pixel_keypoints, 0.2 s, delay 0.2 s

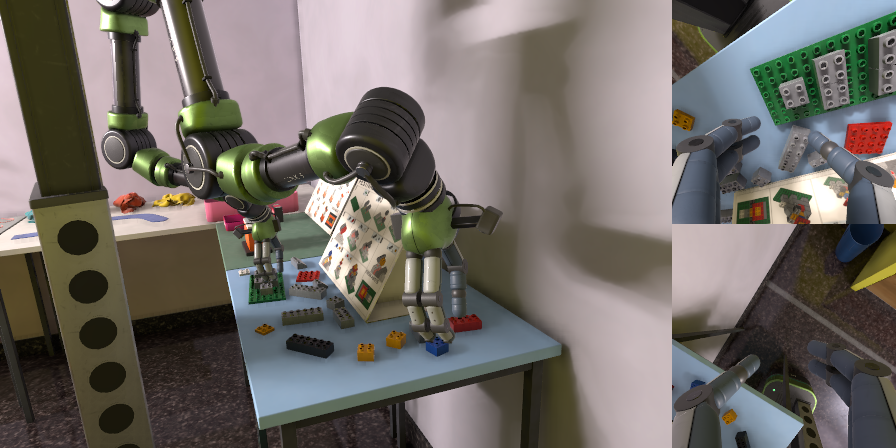R 134 111 556, 22 97 13, -56 23 -79, 52, tips 0 -35 145, 12 34 146, -12 34 146. L -159 121 1205, 20 97 16, 27 -22 94, 51, tips 0 35 145, 12 -34 146, -12 -34 147. Base. Camera 492, -6 -96 -26

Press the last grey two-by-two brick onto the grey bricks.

R591492500622619503598657497t500500500i500501500m500501500 L434503487443566487455570484t500500500i500500500m500500500 B500500500
